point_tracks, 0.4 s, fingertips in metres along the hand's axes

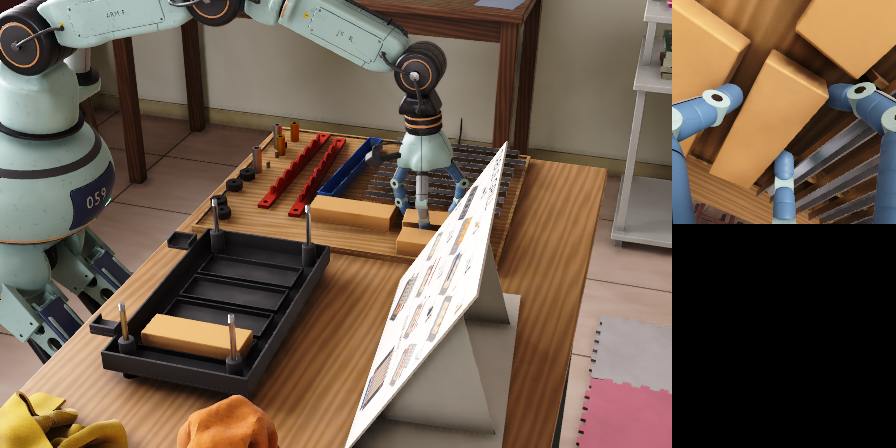R 155 -16 1619, 9 91 40, 21 -41 88, 71, tips 0 -44 146, 38 22 146, -38 22 146. Base. Camera 1585, -1 -87 -48
0: (423.8, 145.9, 1.571)
1: (423.7, 224.6, 1.579)
2: (430.7, 202.6, 1.660)
3 thumb: (0.000, -0.044, 0.146)
4 index: (0.038, 0.022, 0.146)
5 middle: (-0.038, 0.022, 0.146)
base: (0.000, 0.000, 0.000)

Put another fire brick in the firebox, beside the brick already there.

0: (423.7, 146.2, 1.571)
1: (424.5, 222.2, 1.589)
2: (429.9, 205.4, 1.651)
3 thumb: (0.000, -0.032, 0.146)
4 index: (0.028, 0.016, 0.146)
5 middle: (-0.028, 0.016, 0.146)
